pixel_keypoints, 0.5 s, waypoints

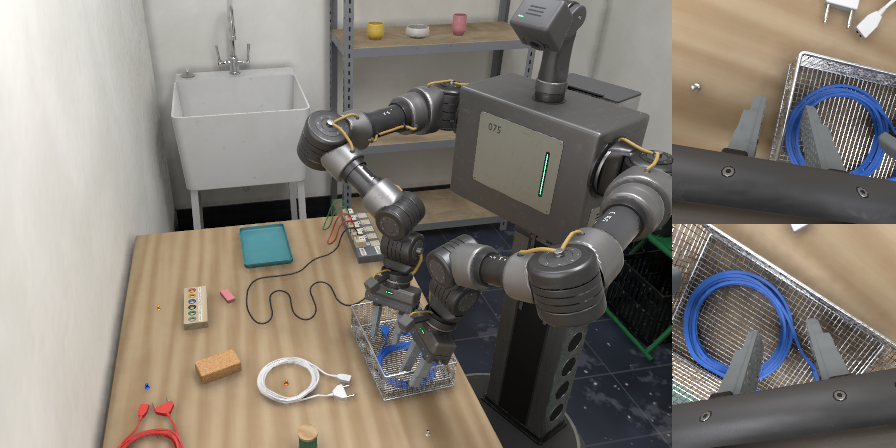R 109 243 1354, -15 95 26, -87 -26 43, 42. L 153 302 1246, -34 85 40, -27 -49 83, 35. Base. Camera 965, 0 -86 -51

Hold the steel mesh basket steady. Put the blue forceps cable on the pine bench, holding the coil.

R556612513559693512534678512 L596656503570721491574731514 B500500500
